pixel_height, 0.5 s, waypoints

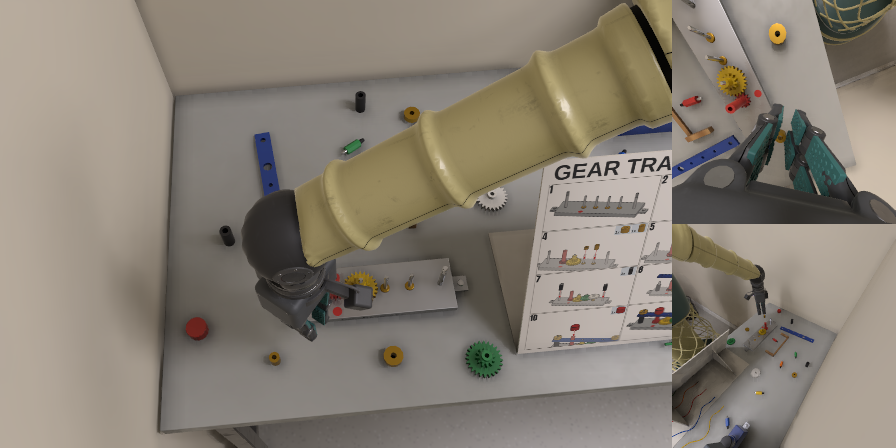R -53 722 247, 0 100 1, -57 1 -82, 14. Camera 829, -2 89 46, 100 2 0

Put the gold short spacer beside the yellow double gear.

R376275105500428499493
